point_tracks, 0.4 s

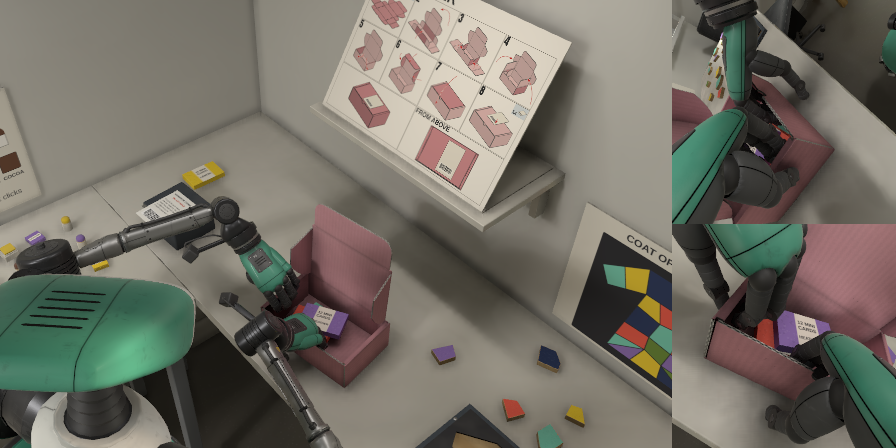R -84 248 1432, -8 65 76, 69 -51 51, 26, tips 15 26 124, 21 67 125, 4 66 126, -12 68 121, -27 69 109. L -123 157 1479, 21 61 76, -59 -55 60, 3, tips 18 -41 123, 21 -61 125, 5 -58 125, -13 -54 121, -27 -57 109. Base. Camera 1972, 0 -74 -68
0: (294.5, 315.6, 1.341)
1: (283.9, 356.2, 1.421)
2: (300.7, 342.3, 1.444)
3: (0.015, 0.026, 0.124)
4: (0.021, 0.067, 0.125)
5: (0.004, 0.066, 0.126)
6: (-0.012, 0.068, 0.121)
7: (-0.027, 0.069, 0.109)
10: (257.2, 267.2, 1.387)
11: (271.4, 297.1, 1.486)
12: (277.6, 304.1, 1.472)
13: (0.018, -0.041, 0.123)
14: (0.021, -0.061, 0.125)
15: (0.005, -0.058, 0.125)
16: (-0.013, -0.054, 0.121)
17: (-0.027, -0.057, 0.109)
base: (0.000, 0.000, 0.000)

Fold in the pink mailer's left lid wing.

0: (313.5, 324.6, 1.326)
1: (296.7, 358.6, 1.412)
2: (308.4, 346.5, 1.431)
3: (0.015, 0.031, 0.125)
4: (0.021, 0.061, 0.125)
5: (0.004, 0.061, 0.125)
6: (-0.012, 0.062, 0.121)
7: (-0.028, 0.063, 0.109)
10: (257.3, 266.3, 1.386)
11: (270.7, 295.3, 1.486)
12: (278.5, 304.2, 1.469)
13: (0.018, -0.037, 0.123)
14: (0.021, -0.064, 0.125)
15: (0.005, -0.061, 0.125)
16: (-0.013, -0.058, 0.121)
17: (-0.027, -0.061, 0.109)
